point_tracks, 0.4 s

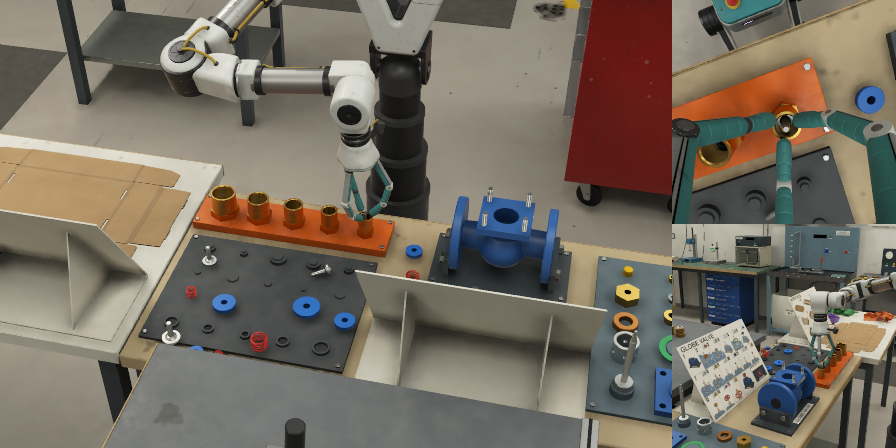R 59 -27 2151, 10 70 71, 44 61 -66, 20, tips 0 -15 199, 14 9 199, -15 9 198. Base. Camera 1445, -2 -76 -65
0: (358.6, 168.3, 2.066)
1: (358.8, 204.7, 2.164)
2: (367.5, 216.1, 2.138)
3: (0.000, -0.015, 0.199)
4: (0.014, 0.009, 0.199)
5: (-0.015, 0.009, 0.198)
base: (0.000, 0.000, 0.000)

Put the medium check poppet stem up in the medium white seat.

0: (355.6, 164.0, 2.057)
1: (355.9, 200.7, 2.155)
2: (364.7, 212.2, 2.129)
3: (0.000, -0.016, 0.199)
4: (0.014, 0.009, 0.200)
5: (-0.014, 0.008, 0.199)
